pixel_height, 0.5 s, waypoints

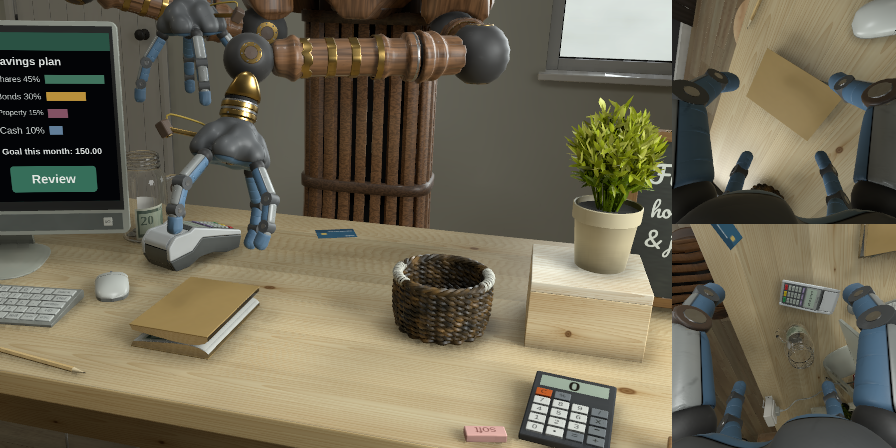R -273 212 1440, 4 100 -3, -95 2 -31, 195, tips 0 -110 179, 109 0 179, 0 109 179, -109 0 179. L -183 379 1076, -16 91 -38, -84 7 54, 159, tips 0 90 179, 90 0 179, 0 -89 179, -89 0 179. Camera 526, 1 32 95, 100 -2 0

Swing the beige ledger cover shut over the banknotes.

R196090313500500500500i500500500 L249205199487496517536t500520500i520500500m500479500r479500500
